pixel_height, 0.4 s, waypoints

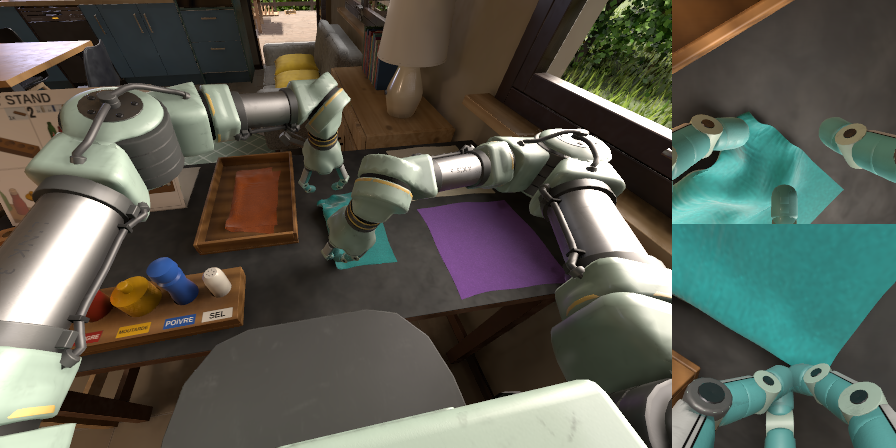R -1 440 307, -29 94 18, 10 22 -97, 0, tips 0 -1 145, 4 8 148, -9 1 150. L -35 403 509, -5 95 30, -16 -31 94, 50, tips 0 33 147, 29 -17 146, -29 -16 147. Base. Head -10 48. Camera 478, 0 75 66, 100 0 0

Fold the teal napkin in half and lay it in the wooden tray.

R335251042t500497501i499495498m505501497 L322180074500500500499t500500499i500500500m500500500 B500500500 E500500
